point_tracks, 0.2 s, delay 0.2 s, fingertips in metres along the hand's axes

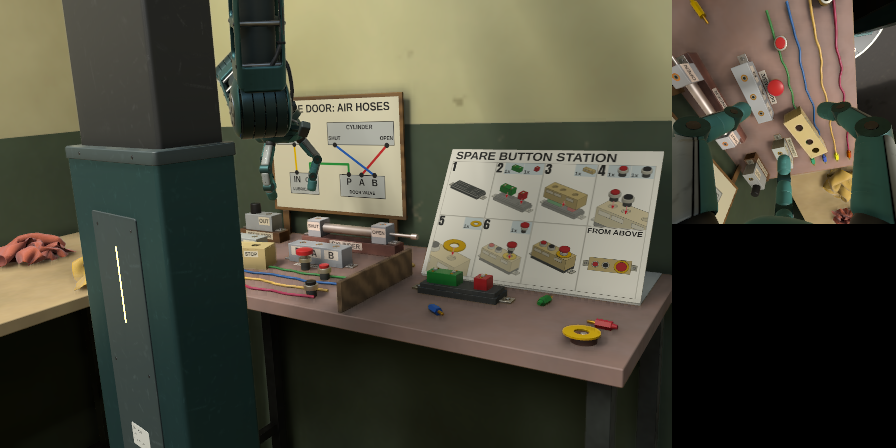R -102 -75 1288, 8 96 26, -99 10 -8, 87, tips 0 -52 153, 45 26 152, -45 26 152. Base. Camera 366, -6 -98 -21
0: (278.2, 125.9, 1.257)
1: (310.9, 183.2, 1.292)
2: (257.6, 188.5, 1.283)
3 thumb: (0.000, -0.052, 0.153)
4 index: (0.045, 0.026, 0.152)
5 middle: (-0.045, 0.026, 0.152)
base: (0.000, 0.000, 0.000)

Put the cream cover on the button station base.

0: (245.5, 144.2, 1.320)
1: (276.5, 198.9, 1.355)
2: (225.2, 203.7, 1.340)
4 index: (0.044, 0.026, 0.152)
